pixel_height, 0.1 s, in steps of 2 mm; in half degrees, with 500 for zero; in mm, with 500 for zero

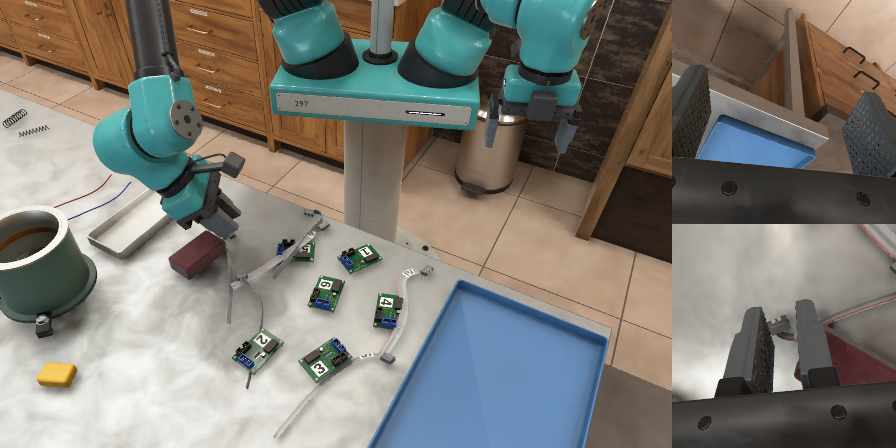R -180 549 594, 52 85 6, 1 7 -100, 19. L 282 435 651, 0 100 0, 99 0 -16, 94. Camera 1395, -1 68 73, 100 1 0

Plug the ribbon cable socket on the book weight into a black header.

R232228412505500499487 L525137480
